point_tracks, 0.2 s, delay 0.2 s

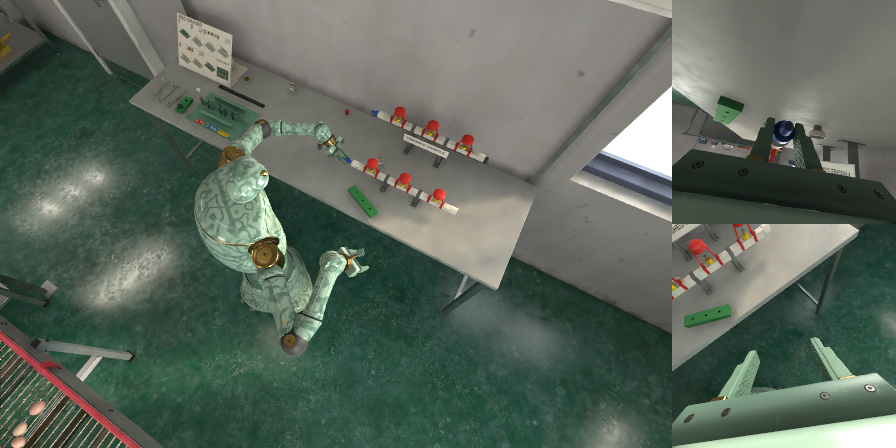R 96 146 1400, 53 3 85, 55 75 -37, 72. L 55 -342 1840, 64 62 45, 51 -78 36, 26. Base. Camera 2437, -2 -42 -91
0: (343.7, 261.1, 1.298)
1: (352.3, 250.4, 1.417)
2: (365.4, 268.2, 1.383)
10: (330.8, 142.3, 1.787)
11: (347.5, 155.6, 1.849)
12: (343.2, 161.8, 1.832)
base: (0.000, 0.000, 0.000)

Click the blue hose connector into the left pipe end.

0: (343.6, 261.1, 1.298)
1: (352.3, 250.3, 1.417)
2: (365.3, 268.1, 1.383)
10: (333.8, 144.1, 1.785)
11: (350.1, 157.9, 1.845)
12: (346.6, 163.0, 1.831)
base: (0.000, 0.000, 0.001)
